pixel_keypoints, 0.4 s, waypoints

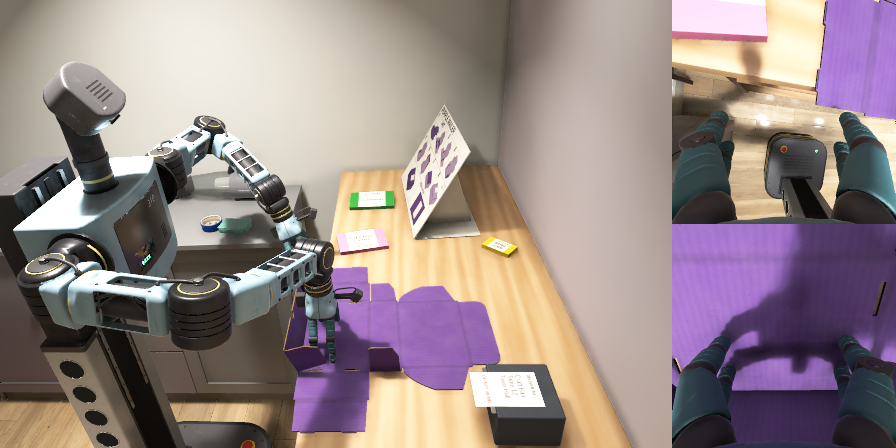R -21 252 1117, 11 86 51, -6 51 -85, 112, tips 18 -64 131, 19 65 131, -19 65 130, -19 -64 131. L -87 99 1395, 41 86 30, 2 32 -95, 112, tips 19 66 131, 19 -66 131, -19 -66 131, -19 66 131. Base. Camera 1643, -9 -86 -51

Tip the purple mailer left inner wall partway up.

R484610506492646500488700511t500501500i500496501m500497501r500502501 L453520529474582526476558520t500500500i500500500m500500500r500500500 B500500500
